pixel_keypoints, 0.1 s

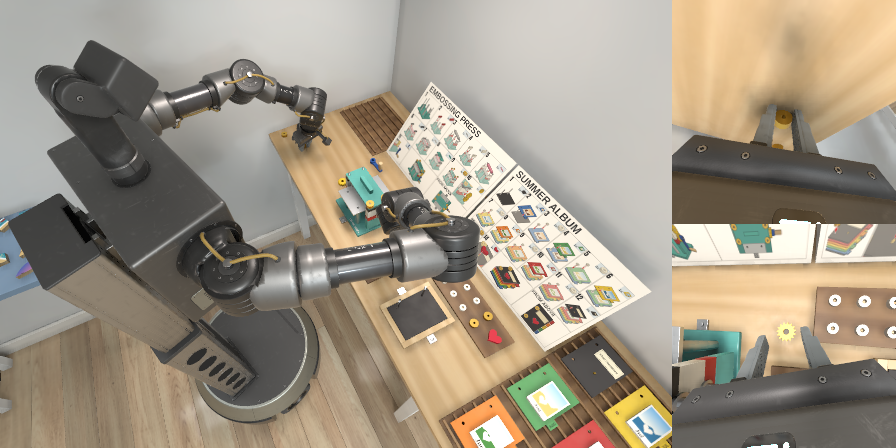R 234 23 1114, 41 19 89, 65 63 -44, 46. L -125 -309 1411, -20 30 93, -73 58 -34, 22. Base. Camera 1027, -4 -54 -84

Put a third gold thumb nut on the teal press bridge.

R563498500565499500581519500 L471356496466383499470379493 B500500500
